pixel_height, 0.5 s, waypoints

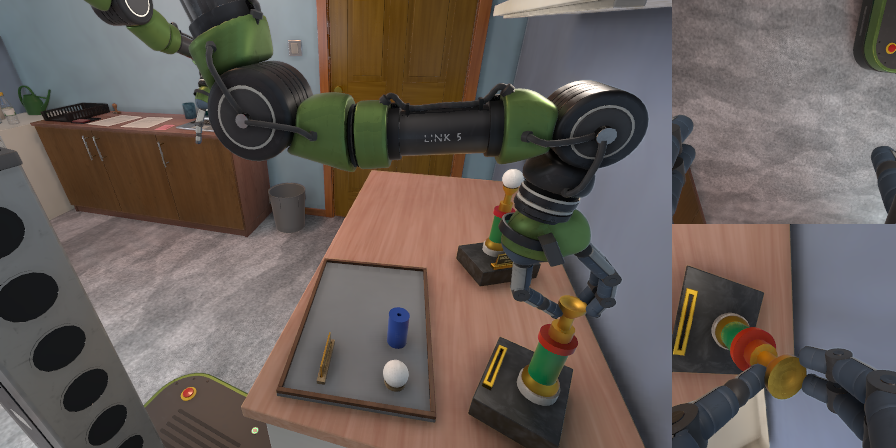R 297 317 328, 49 86 -12, 84 -51 -20, 22, tips 0 -19 145, 12 19 146, -12 20 146. L -427 312 1174, 0 100 0, -44 0 -90, 126, tips 0 75 145, 12 -74 147, -12 -74 147. Base. Camera 535, -1 50 86, 100 2 0

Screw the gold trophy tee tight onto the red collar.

R571302219501640500485t500514494i500490497m500488496 L214133223500500500500 B500500500
